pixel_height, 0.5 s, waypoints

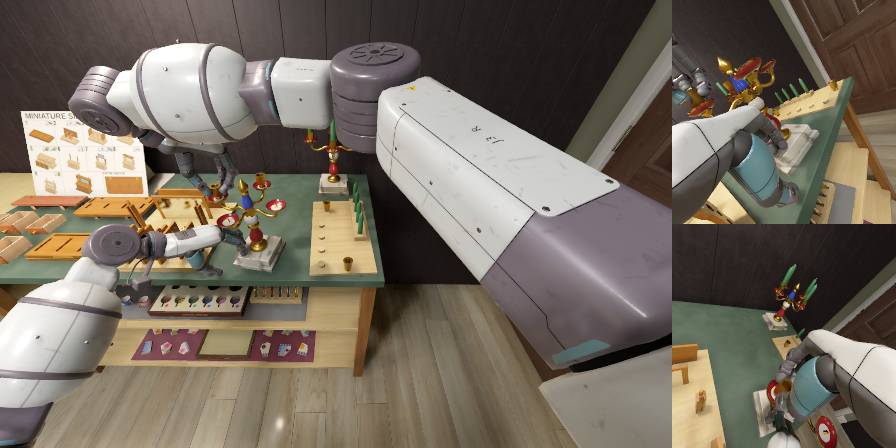R -309 332 552, 0 100 0, 76 0 65, 13, tips 20 40 152, 34 75 154, 8 74 154. L -296 517 472, 25 93 26, -68 36 -63, 61, tips 22 -17 153, 30 -99 155, 6 -99 155. Base. Head -24 40. Camera 559, 0 63 77, 100 0 0

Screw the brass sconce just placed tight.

R214187225499427500505t500497500i501502500m500503500 L230263026495501502485t500501500i500500500m500509500 B500500500
